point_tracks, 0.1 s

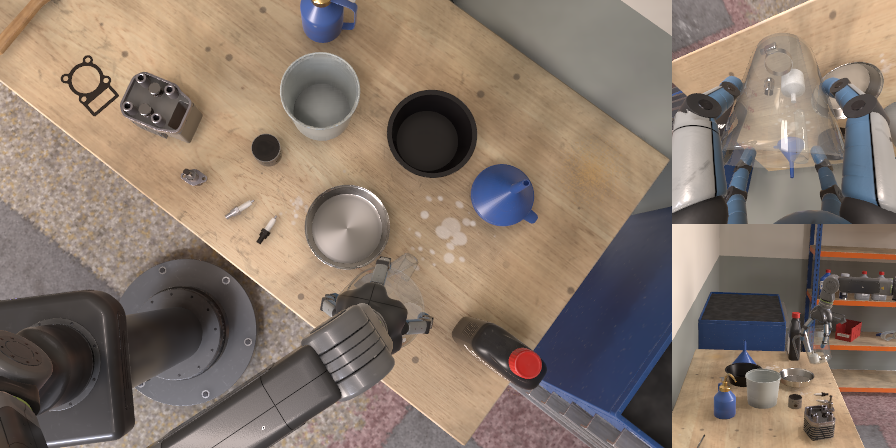R 63 125 776, 20 -2 98, 17 -98 -5, 118, tips 0 -71 149, 67 -1 150, 2 63 149, -66 -2 149. Camera 1807, 0 -10 -99
0: (365.6, 324.5, 0.659)
1: (369.3, 353.0, 0.780)
2: (385.6, 262.1, 0.773)
3: (0.000, -0.071, 0.149)
4: (0.067, -0.001, 0.150)
5: (0.002, 0.063, 0.149)
6: (-0.066, -0.002, 0.149)

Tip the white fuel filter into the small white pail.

0: (348.7, 291.9, 0.629)
1: (350.6, 333.8, 0.741)
2: (337.6, 247.7, 0.755)
3: (0.000, -0.046, 0.150)
4: (0.026, -0.003, 0.147)
5: (-0.001, 0.030, 0.148)
6: (-0.030, 0.001, 0.148)
